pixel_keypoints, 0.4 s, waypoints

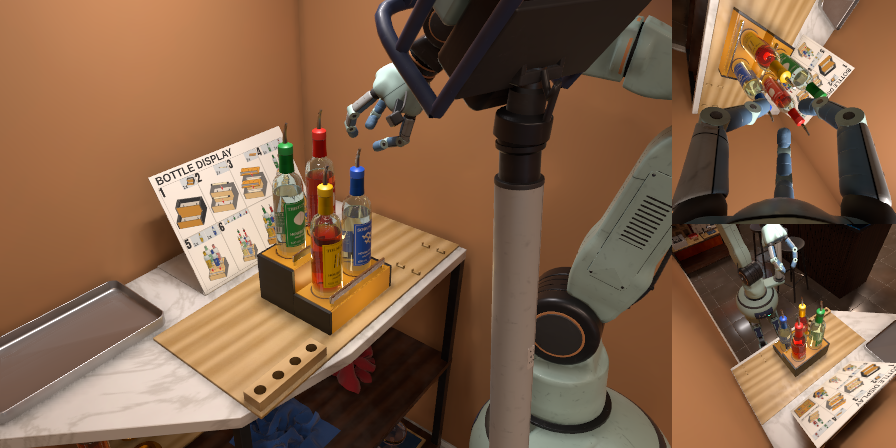R 57 -159 961, -44 52 73, -64 -76 16, 38, tips 0 -27 146, 24 14 146, -23 13 146. Base. Camera 806, -1 -86 -51

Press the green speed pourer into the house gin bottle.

R587299479556387483534345481t500500500i499500500m500500500 B500500500
